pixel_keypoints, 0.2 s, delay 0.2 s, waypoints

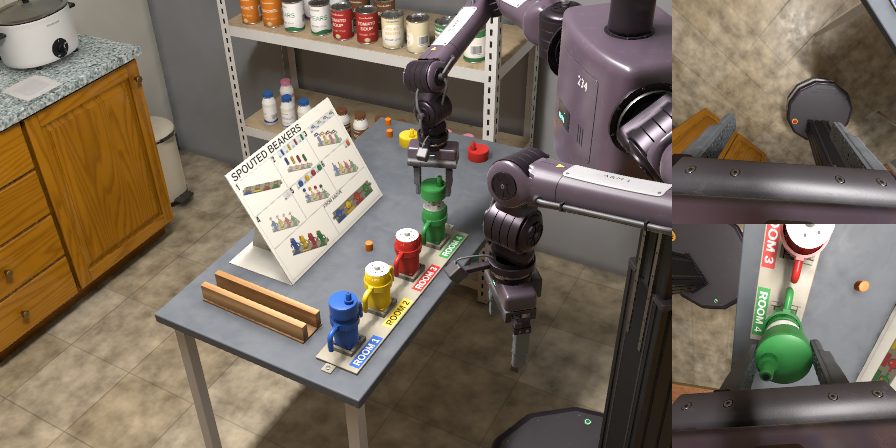R 228 -81 1858, 8 81 58, -96 -9 26, 58. L 270 171 1254, 8 81 58, -12 -57 81, 110. Base. Camera 1183, -8 -81 -58

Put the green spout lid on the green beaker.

R596383502611452502582448501 L673572500658620500683703500 B500500500
